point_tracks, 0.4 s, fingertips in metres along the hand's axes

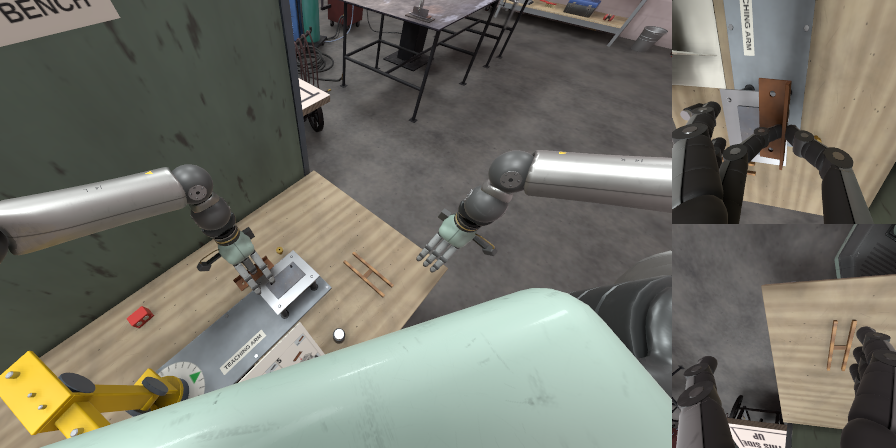R 313 55 712, 3 41 91, -70 66 -28, 126, tips 0 -86 138, 23 85 140, 0 85 140, -23 84 140. L -247 125 706, 9 64 76, -68 -52 52, 0, tips 0 9 144, 23 -78 145, 0 -6 146, -23 -78 145. Base. Camera 836, 0 -56 -83
0: (460.4, 225.1, 0.603)
1: (456.7, 225.2, 0.732)
2: (427.8, 259.6, 0.692)
3 thumb: (0.000, -0.086, 0.138)
4 index: (0.023, 0.085, 0.140)
5 middle: (0.000, 0.085, 0.140)
6 ring: (-0.023, 0.084, 0.140)
10: (232.0, 242.0, 0.614)
11: (247.4, 264.1, 0.711)
12: (250.9, 268.4, 0.700)
13 thumb: (0.000, 0.009, 0.144)
14 index: (0.023, -0.078, 0.145)
15 middle: (0.000, -0.006, 0.146)
16 ring: (-0.023, -0.078, 0.145)
base: (0.000, 0.000, 0.000)

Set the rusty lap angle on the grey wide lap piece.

0: (460.6, 225.0, 0.603)
1: (456.7, 225.1, 0.732)
2: (427.9, 259.5, 0.692)
3 thumb: (0.000, -0.087, 0.138)
6 ring: (-0.023, 0.085, 0.140)
10: (259.9, 241.2, 0.650)
11: (271.2, 262.5, 0.747)
12: (275.0, 266.4, 0.736)
13 thumb: (0.000, -0.011, 0.132)
14 index: (0.023, -0.077, 0.145)
15 middle: (0.000, 0.025, 0.126)
16 ring: (-0.023, -0.077, 0.145)
